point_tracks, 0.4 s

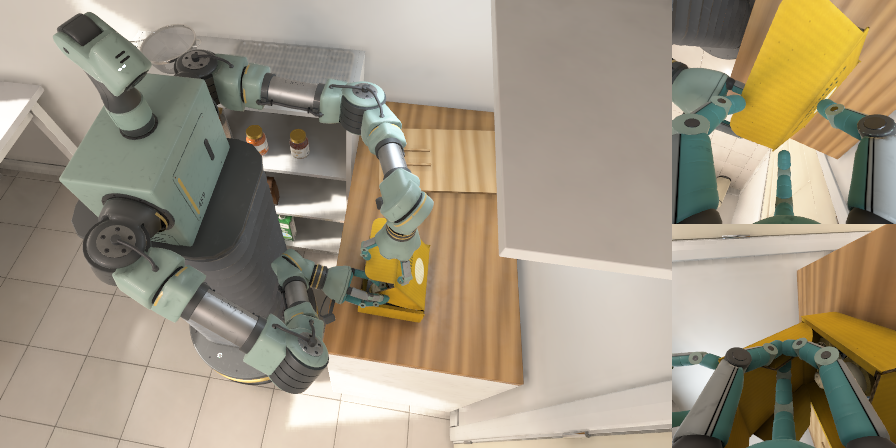R 115 178 995, 95 30 5, -1 -13 99, 0, tips 0 -7 146, 6 0 144, -8 4 147. L 130 83 938, 1 49 87, 64 -67 37, 88, tips 0 50 147, 50 -27 147, -43 -24 147. Base. Camera 1099, -2 -49 -87
0: (335.4, 281.3, 0.989)
1: (382.6, 296.9, 0.985)
2: (381.6, 294.4, 1.005)
3: (0.000, -0.007, 0.146)
4: (0.006, 0.000, 0.144)
5: (-0.008, 0.004, 0.147)
10: (397.8, 235.1, 0.834)
11: (405.0, 242.8, 0.958)
12: (377.3, 276.0, 0.919)
13: (0.000, 0.050, 0.147)
14: (0.050, -0.027, 0.147)
15: (-0.043, -0.024, 0.147)
base: (0.000, 0.000, 0.000)

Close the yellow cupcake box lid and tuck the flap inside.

0: (334.8, 281.5, 0.991)
1: (382.3, 298.1, 0.979)
2: (380.5, 293.6, 1.014)
3: (0.000, 0.012, 0.134)
4: (-0.015, -0.008, 0.129)
5: (0.016, -0.010, 0.128)
10: (397.9, 243.5, 0.866)
11: (404.2, 251.7, 0.988)
12: (380.8, 280.6, 0.953)
14: (0.030, -0.021, 0.145)
15: (-0.043, -0.025, 0.147)
